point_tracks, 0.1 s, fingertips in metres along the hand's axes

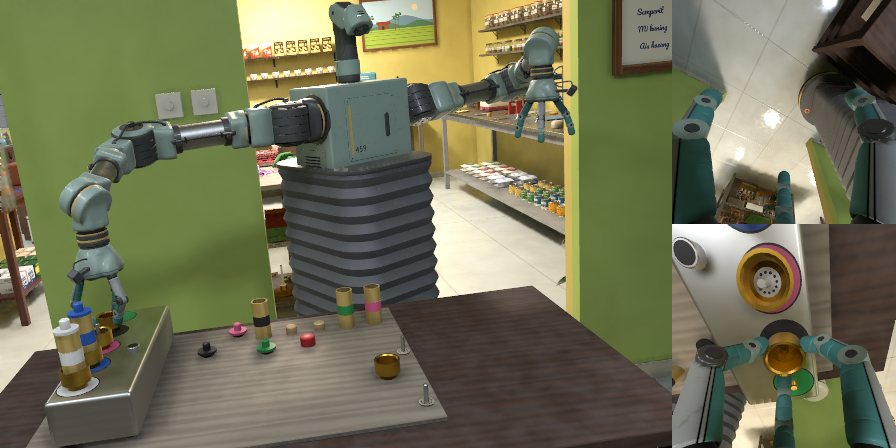R -457 186 1271, 10 97 23, -81 -6 58, 40, tips 0 -28 146, 25 14 146, -24 14 146. L 572 -249 1746, 10 97 23, -36 25 -90, 142, tips 0 82 147, 71 -41 147, -71 -41 147. Base. Camera 561, -10 -97 -23
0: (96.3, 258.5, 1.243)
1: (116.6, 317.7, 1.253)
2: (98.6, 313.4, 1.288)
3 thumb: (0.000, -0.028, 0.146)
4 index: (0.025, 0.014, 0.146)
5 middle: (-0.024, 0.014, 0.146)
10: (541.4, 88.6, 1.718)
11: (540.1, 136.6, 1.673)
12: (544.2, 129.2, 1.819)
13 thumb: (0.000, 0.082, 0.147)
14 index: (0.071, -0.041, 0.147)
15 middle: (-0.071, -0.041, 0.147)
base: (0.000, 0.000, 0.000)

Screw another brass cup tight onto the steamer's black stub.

0: (96.4, 258.2, 1.243)
1: (107.8, 318.9, 1.250)
2: (107.2, 311.7, 1.292)
3 thumb: (0.000, -0.014, 0.141)
4 index: (0.006, 0.004, 0.138)
5 middle: (-0.005, 0.002, 0.137)
10: (541.4, 88.7, 1.718)
11: (540.2, 136.7, 1.674)
12: (544.2, 129.4, 1.819)
